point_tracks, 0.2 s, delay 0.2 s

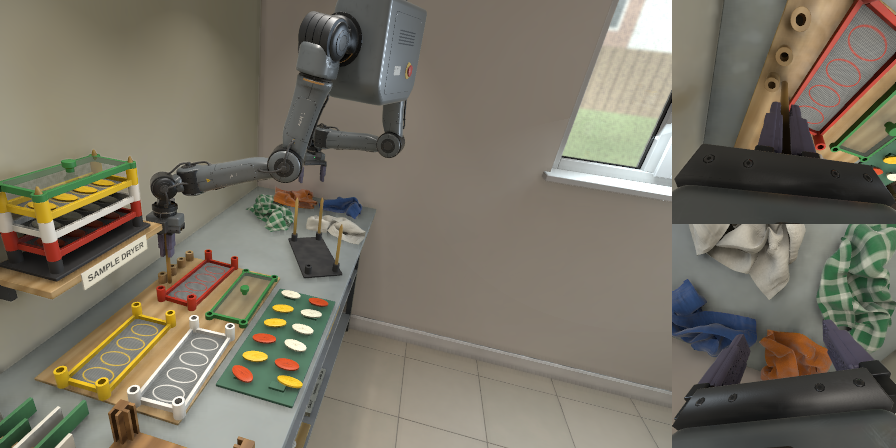R -111 -203 1725, -11 90 42, -89 10 -45, 94. L -514 85 1161, -10 93 34, 99 9 6, 11. Base. Camera 1546, 11 -90 -43
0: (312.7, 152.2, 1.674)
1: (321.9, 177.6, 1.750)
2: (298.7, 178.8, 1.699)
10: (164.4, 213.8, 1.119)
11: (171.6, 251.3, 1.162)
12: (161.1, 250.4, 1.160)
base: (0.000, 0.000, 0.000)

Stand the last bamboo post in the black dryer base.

10: (166.7, 199.0, 1.102)
11: (172.1, 237.5, 1.144)
12: (165.2, 236.9, 1.142)
